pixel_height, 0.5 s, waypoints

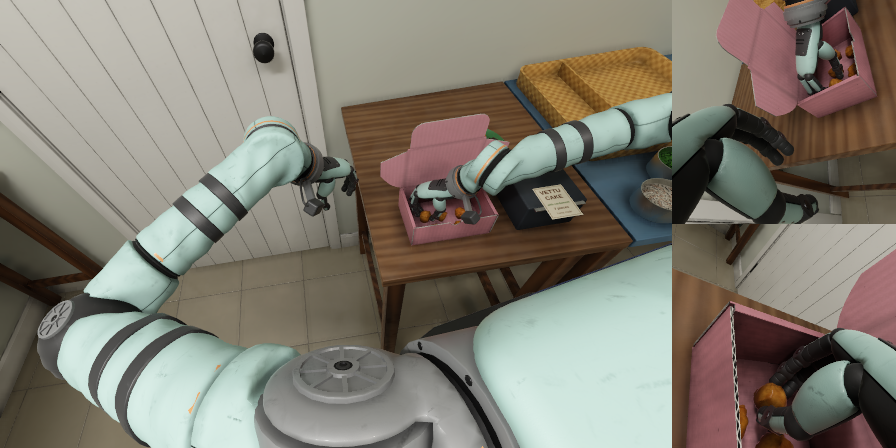R 144 589 453, 1 100 1, -83 0 56, 18, tips 13 24 104, 18 55 105, 4 55 105. L -41 461 406, -6 100 6, -74 0 -67, 40, tips 12 -13 104, 18 -65 105, 4 -66 105. Base. Camera 614, -8 80 60, 100 9 0

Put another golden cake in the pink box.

R425214023500500500507t500496500i500503500m500503500 L336197153t500500500i500500500m500500500 B500500500
